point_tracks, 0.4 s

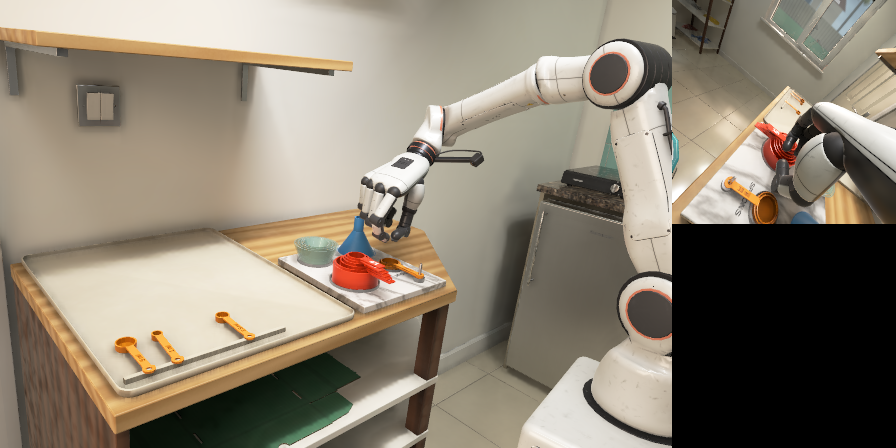R 108 38 1085, -20 96 19, -65 1 -76, 6, tips 24 47 154, 25 87 156, 9 61 105, -14 57 94, -31 55 84. Base. Camera 1328, 9 -95 -30
0: (399.8, 185.1, 1.062)
1: (390.4, 240.9, 1.095)
2: (383.2, 241.4, 1.075)
3: (0.024, 0.047, 0.154)
4: (0.025, 0.087, 0.156)
5: (0.009, 0.061, 0.105)
6: (-0.014, 0.057, 0.094)
7: (-0.031, 0.055, 0.084)
base: (0.000, 0.000, 0.000)

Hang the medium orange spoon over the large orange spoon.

0: (397.9, 185.1, 1.058)
1: (388.4, 241.1, 1.090)
2: (381.0, 241.6, 1.070)
4: (0.025, 0.086, 0.156)
5: (0.009, 0.062, 0.105)
7: (-0.030, 0.055, 0.084)
